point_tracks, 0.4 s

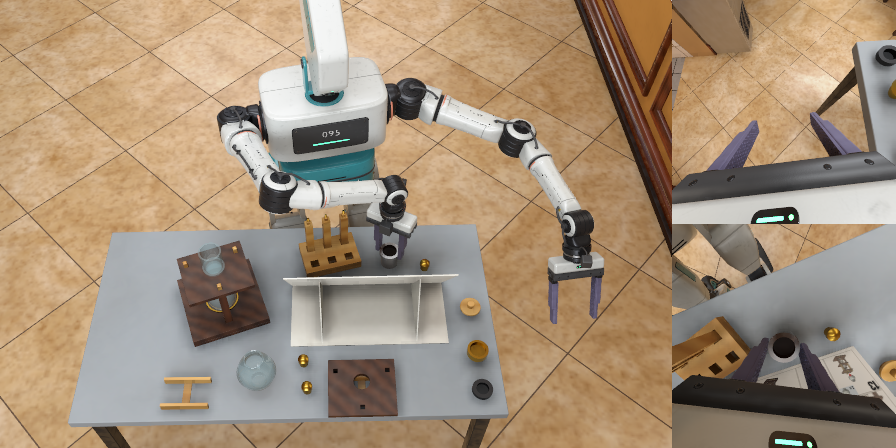R 152 72 1960, 2 61 79, 88 36 -31, 57. L 619 238 1809, 9 92 37, -99 12 -7, 96. Base. Camera 1655, -2 -62 -79
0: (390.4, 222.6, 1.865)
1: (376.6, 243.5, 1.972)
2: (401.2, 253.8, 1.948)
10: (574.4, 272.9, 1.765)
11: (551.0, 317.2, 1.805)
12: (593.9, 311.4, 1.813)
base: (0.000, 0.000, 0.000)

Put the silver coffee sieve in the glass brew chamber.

0: (386.6, 217.2, 1.842)
1: (374.3, 239.4, 1.947)
2: (396.0, 248.4, 1.927)
